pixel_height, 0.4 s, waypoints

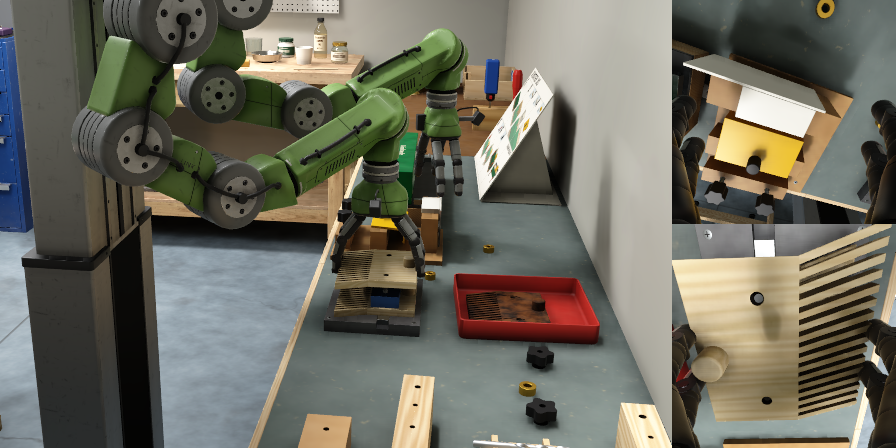R 77 536 1373, 0 100 0, -99 0 12, 124, tips 18 -72 146, 18 68 147, -18 68 147, -18 -71 146. L 210 476 1689, 0 100 0, 20 0 -98, 126, tips 18 74 147, 18 -74 147, -18 -74 147, -18 74 147. Base. Camera 620, 0 32 95, 100 -1 0

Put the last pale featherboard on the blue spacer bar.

R377268074500500500485t500525505i500458503m500457503r500551503 L437178144 B500500500
